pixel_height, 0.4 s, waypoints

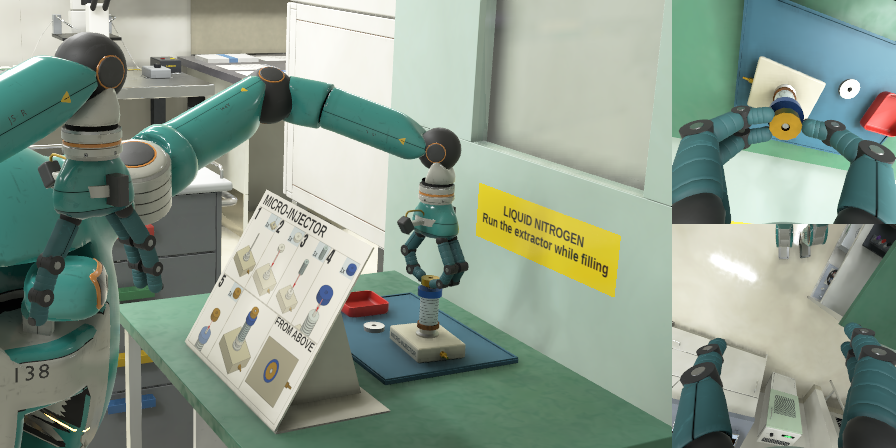R -238 371 1074, 0 100 0, 60 0 80, 126, tips 0 -75 146, 12 74 147, -12 74 147. L 182 570 1751, 0 100 0, -63 0 78, 27, tips 0 26 130, 12 -17 131, -12 -19 132. Base. Camera 696, 1 26 97, 100 -3 0

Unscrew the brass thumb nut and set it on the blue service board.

R096292326500500500500 L430284126500602501510t500502500i500489499m500493499 B500500500
